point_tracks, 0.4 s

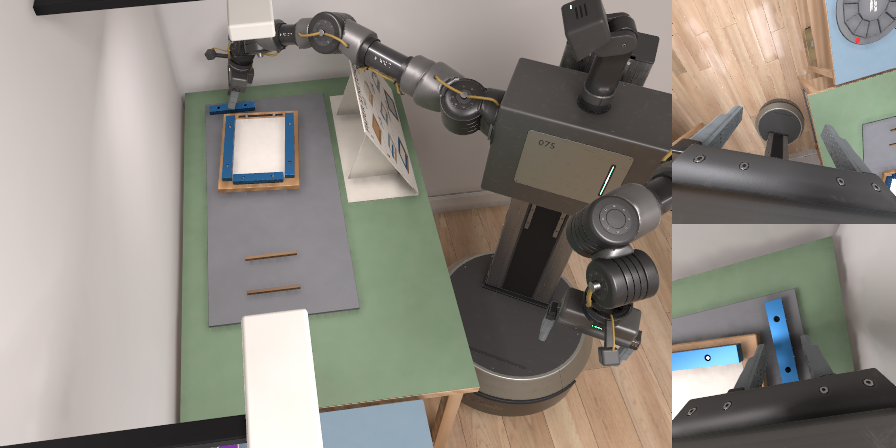R -310 -372 1949, -30 60 74, -13 -79 59, 47. L 406 201 1093, 2 60 80, -92 -30 25, 110. Base. Camera 2166, -2 -60 -80
0: (238.0, 65.7, 1.860)
1: (230.8, 105.0, 1.929)
2: (230.0, 89.7, 1.969)
10: (601.6, 308.6, 0.997)
11: (540.6, 330.7, 1.109)
12: (619.9, 358.2, 1.077)
base: (0.000, 0.000, 0.000)

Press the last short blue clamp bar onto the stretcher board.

0: (239.1, 71.5, 1.877)
1: (231.9, 110.3, 1.946)
2: (231.1, 95.0, 1.986)
10: (601.6, 308.9, 0.997)
11: (540.6, 330.9, 1.109)
12: (619.9, 358.4, 1.077)
